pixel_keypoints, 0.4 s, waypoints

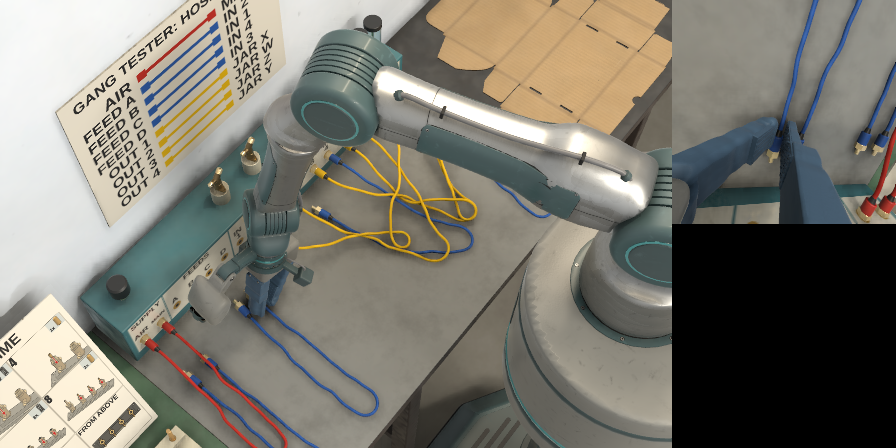R -132 139 1646, -13 64 75, -66 51 -55, 10. Camera 1502, -3 -50 -87

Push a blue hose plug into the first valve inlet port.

R426546487425606486417616489
